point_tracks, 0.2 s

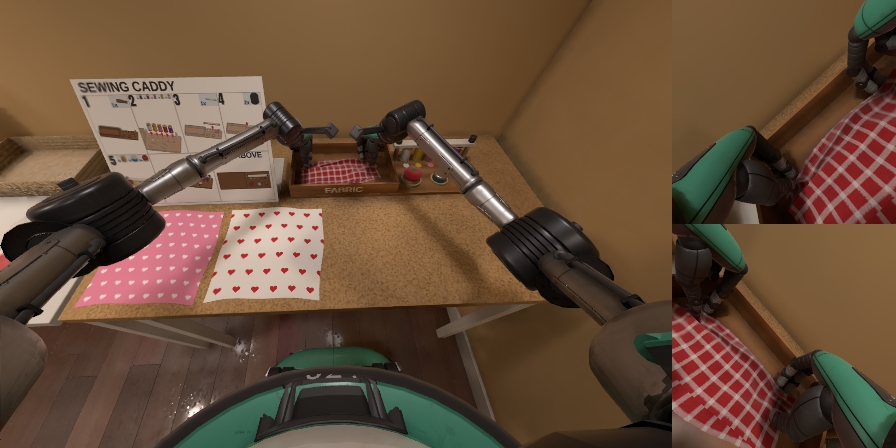R 96 -195 684, 0 54 84, -33 -79 51, 27, tips 15 28 124, 23 73 125, 6 68 125, -10 41 64, -21 39 58. L -88 -194 689, 0 54 84, -9 84 -54, 0, tips 13 -37 125, 21 -48 125, 6 -49 126, -10 -43 56, -22 -42 51. Base. Camera 1294, 0 -57 -82
0: (372.0, 122.9, 0.583)
1: (369.5, 164.1, 0.671)
2: (363.3, 154.0, 0.696)
3: (0.015, 0.028, 0.124)
4: (0.023, 0.073, 0.125)
5: (0.006, 0.068, 0.125)
6: (-0.010, 0.041, 0.064)
7: (-0.021, 0.039, 0.058)
10: (301.4, 124.5, 0.588)
11: (305.8, 162.3, 0.684)
12: (306.8, 157.8, 0.694)
13: (0.013, -0.037, 0.125)
14: (0.021, -0.048, 0.125)
15: (0.006, -0.049, 0.126)
16: (-0.010, -0.043, 0.056)
17: (-0.022, -0.042, 0.051)
base: (0.000, 0.000, 0.000)

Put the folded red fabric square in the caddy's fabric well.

0: (373.9, 116.0, 0.567)
1: (371.5, 159.4, 0.656)
2: (364.1, 147.4, 0.683)
3: (0.015, 0.020, 0.124)
4: (0.024, 0.074, 0.126)
5: (0.006, 0.074, 0.125)
6: (-0.010, 0.041, 0.066)
7: (-0.021, 0.039, 0.060)
13: (0.018, -0.064, 0.115)
14: (0.020, -0.036, 0.119)
15: (0.005, -0.036, 0.119)
17: (-0.021, -0.042, 0.051)
